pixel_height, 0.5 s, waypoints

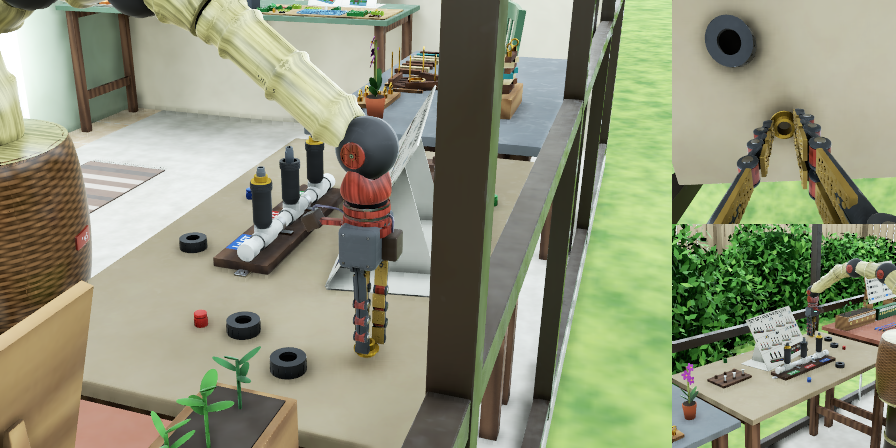R 38 586 1001, 0 100 0, 35 0 94, 23. Base. Camera 633, 0 38 92, 100 1 0

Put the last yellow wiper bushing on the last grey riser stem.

R321240120500500500491 B500500500
